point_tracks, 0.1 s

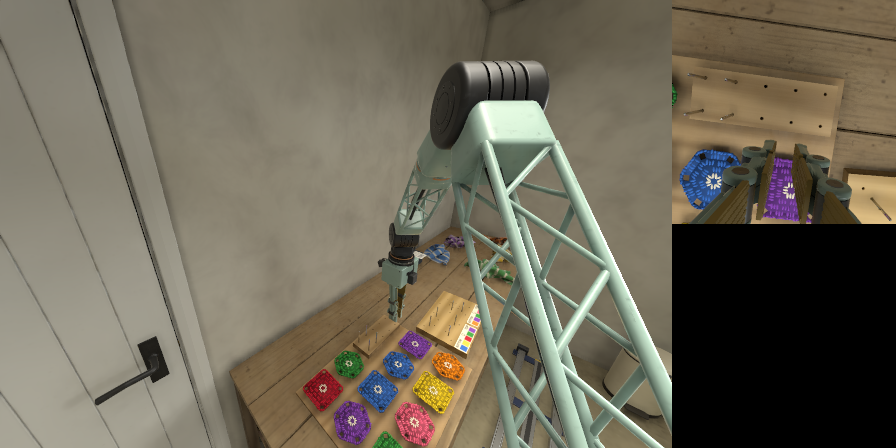R 236 352 886, 1 94 35, 72 -26 65, 20. Base. Camera 776, 0 -94 -34
0: (397.1, 286.8, 0.843)
1: (391.8, 314.8, 0.873)
2: (397.3, 309.6, 0.899)
base: (0.000, 0.000, 0.000)

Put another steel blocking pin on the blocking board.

0: (385.4, 290.7, 0.827)
1: (380.0, 319.3, 0.856)
2: (385.9, 314.0, 0.882)
